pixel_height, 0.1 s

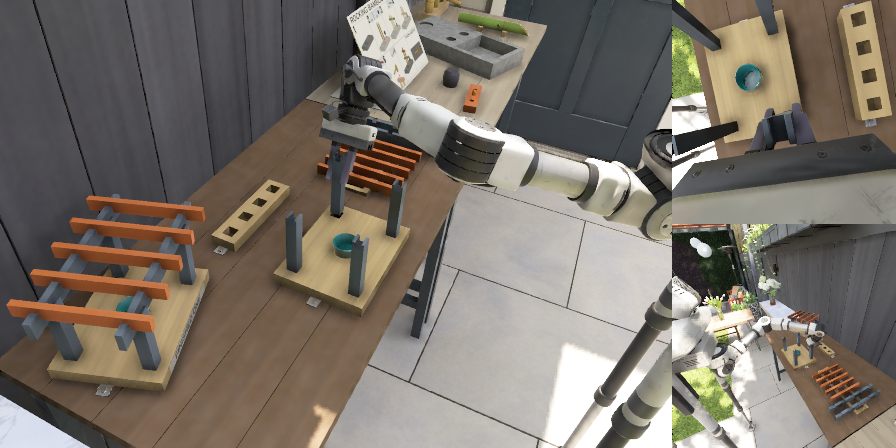R 32 688 965, -20 89 -41, -90 0 44, 23. Camera 828, 3 65 76, 100 -4 0

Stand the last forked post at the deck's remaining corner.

R336176136500500500492
